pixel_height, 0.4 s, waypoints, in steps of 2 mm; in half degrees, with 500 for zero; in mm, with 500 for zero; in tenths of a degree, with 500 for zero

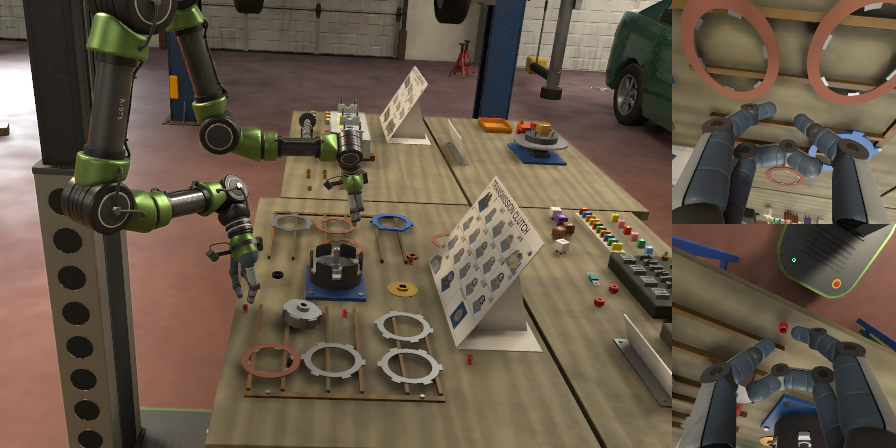R -167 784 1385, 7 100 -2, -51 5 86, 0, tips 0 -19 146, 12 16 147, -12 -21 98. L 102 758 1806, 18 98 -9, -1 9 100, 0, tips 0 19 146, 12 -17 147, -12 22 97. Base. Camera 1650, 2 40 92, 100 -5 0

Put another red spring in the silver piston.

R246301422500500500500t500500500i500499499m500500500 L357217446500500500501t500500500i500500500m500499499
